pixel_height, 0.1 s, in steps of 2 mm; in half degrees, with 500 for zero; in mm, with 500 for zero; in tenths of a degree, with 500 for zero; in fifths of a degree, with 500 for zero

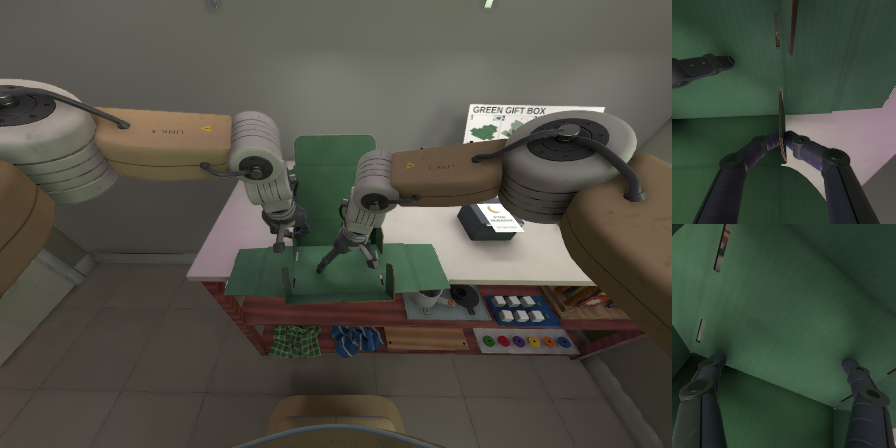R 22 495 363, -14 96 23, -85 1 -52, 126, tips 0 -75 146, 0 76 145. L -112 435 392, -1 94 35, -100 0 -3, 0, tips 0 6 145, 0 -8 146. Base. Head 0 45. Camera 1311, 0 71 70, 100 0 0

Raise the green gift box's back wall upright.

R343258404501501497492t500506502i500485505 L292241433499500500501t500488494i500518491 B500500500
